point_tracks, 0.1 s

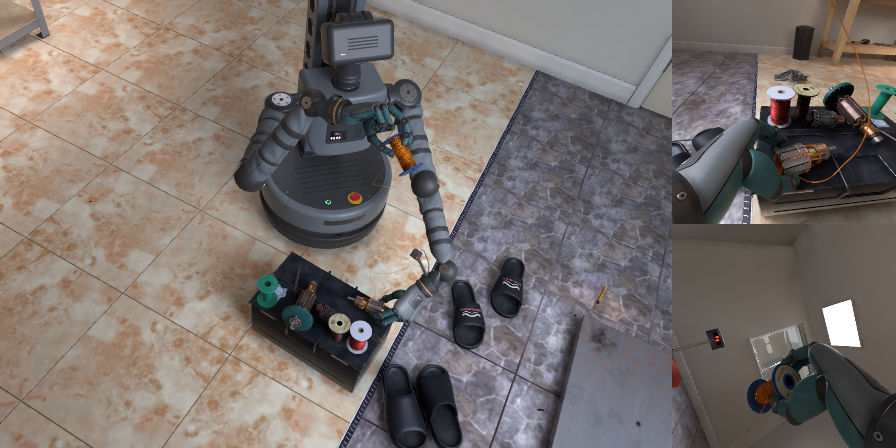R 133 -168 1219, 53 83 -17, 72 -54 -44, 27, tips 16 24 123, 24 70 125, 7 63 125, -10 43 55, -22 42 50. L 122 243 1626, -70 27 66, 34 -69 64, 34, tips 16 -21 125, 24 -71 126, 6 -68 126, -10 -43 56, -22 -42 51. Camera 1595, 11 -62 -78
0: (367.1, 99.5, 1.239)
1: (389.0, 150.9, 1.229)
2: (405.9, 137.6, 1.209)
3: (0.016, 0.024, 0.123)
4: (0.024, 0.070, 0.125)
5: (0.007, 0.063, 0.125)
6: (-0.010, 0.043, 0.055)
7: (-0.022, 0.042, 0.050)
10: (411.0, 300.9, 1.547)
11: (380.5, 301.0, 1.644)
12: (374.9, 315.9, 1.609)
13: (0.016, -0.021, 0.125)
14: (0.024, -0.071, 0.126)
15: (0.006, -0.068, 0.126)
16: (-0.010, -0.043, 0.056)
17: (-0.022, -0.042, 0.051)

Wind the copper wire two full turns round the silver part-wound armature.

0: (367.0, 99.8, 1.240)
1: (391.4, 149.3, 1.228)
2: (403.0, 140.2, 1.214)
3: (0.017, 0.050, 0.116)
4: (0.022, 0.055, 0.121)
5: (0.006, 0.052, 0.121)
10: (410.8, 301.0, 1.548)
11: (379.5, 303.1, 1.640)
12: (375.5, 313.9, 1.615)
13: (0.018, -0.057, 0.112)
14: (0.022, -0.051, 0.120)
15: (0.006, -0.051, 0.119)
16: (-0.011, -0.043, 0.056)
17: (-0.021, -0.041, 0.052)
